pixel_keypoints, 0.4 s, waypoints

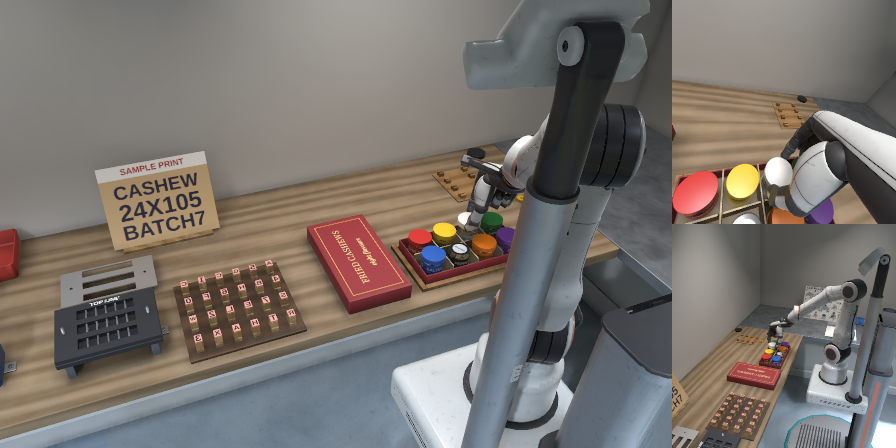R 327 -21 1383, -25 73 64, 24 -60 77, 32, tips 21 28 177, 21 101 178, 9 62 98, -14 58 87, -30 57 79. Camera 914, 1 -79 -61

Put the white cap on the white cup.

R654436511633500514634487506t500506499i500495499m500500500r500500501l500500500
